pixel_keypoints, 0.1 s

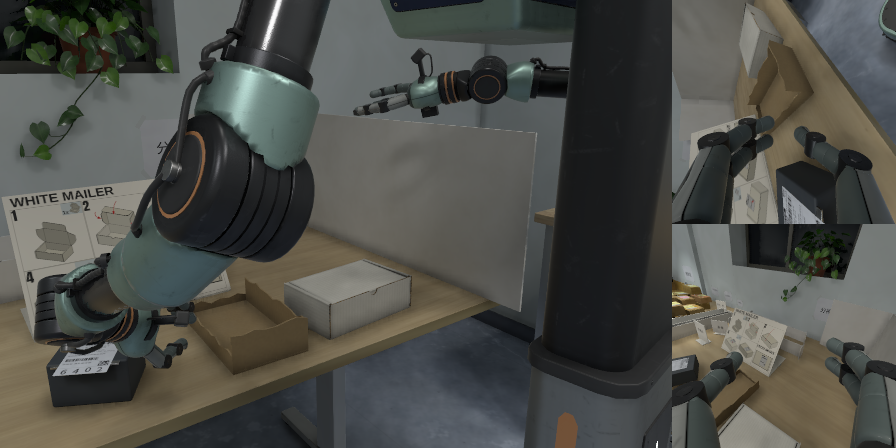R 69 -242 1071, -90 10 43, 35 -41 84, 92, tips 0 -55 146, 12 54 147, -12 54 147. L -238 163 813, 26 28 92, -3 96 -29, 22, tips 0 20 146, 12 -18 146, -12 -19 147. Base. Camera 495, -1 -96 -27

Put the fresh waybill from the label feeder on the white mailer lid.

R590303499524331497542312501t500500500i500500500m500500500 L298644499344679498348635500t500501500i500500500m500500500 B535540550
